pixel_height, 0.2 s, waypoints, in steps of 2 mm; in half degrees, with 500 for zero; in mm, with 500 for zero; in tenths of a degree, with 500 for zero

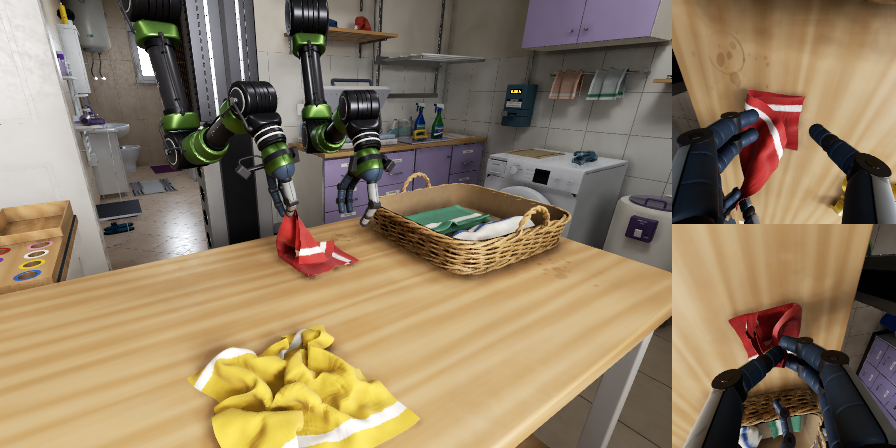R -107 248 729, 10 97 23, -52 -14 84, 0, tips 0 -7 146, 12 4 147, -12 5 148. L 44 266 755, -19 98 4, 52 14 -84, 55, tips 0 37 145, 12 -35 147, -12 -36 147. Base. Camera 1263, 0 36 93, 100 0 0

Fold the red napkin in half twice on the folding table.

R287208507500500500500t500517492i500485493m500484493 L354212498500500500501t500500500i500500500m500500500 B500500500
